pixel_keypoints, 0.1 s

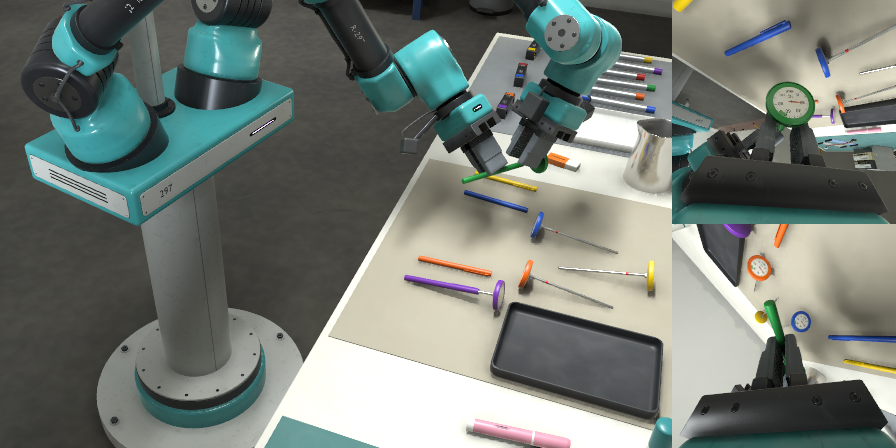R 244 -93 1184, 53 85 1, -32 19 93, 8. L 298 -110 1192, -42 84 35, 46 53 -72, 20. Camera 750, 1 -80 -59

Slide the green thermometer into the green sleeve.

R613314500657408503650413497 L725292500695404498677385501
